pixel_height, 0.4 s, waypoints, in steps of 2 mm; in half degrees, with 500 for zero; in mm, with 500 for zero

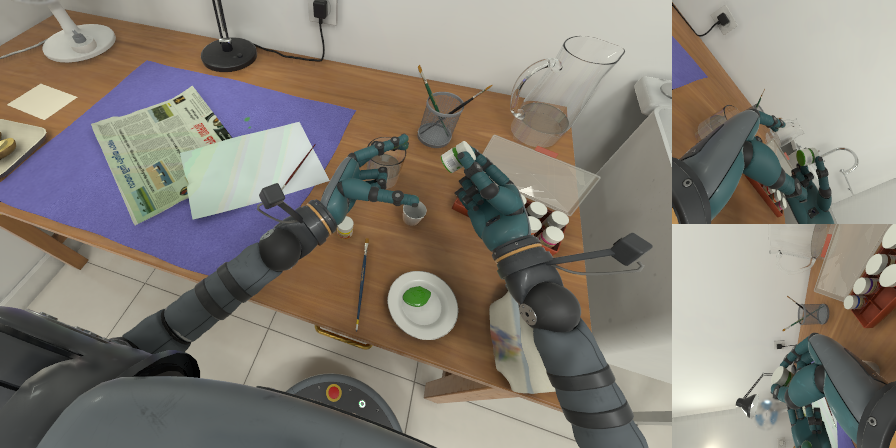R 188 317 310, -65 -46 60, 43 43 79, 15, tips 15 25 124, 15 66 126, 6 45 63, -10 43 56, -22 42 51. L 103 344 310, 98 -20 2, 2 -1 -100, 96, tips 15 12 123, 23 -102 125, 6 -104 125, -10 -40 66, -22 -39 60. Camera 1280, 0 85 53, 100 0 0

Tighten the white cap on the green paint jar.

R467155482500500500485t501515496i502485496m500500500r500500500l501499501 L407167469500500500481t500486501i500510500m500513500r500500500l500500500
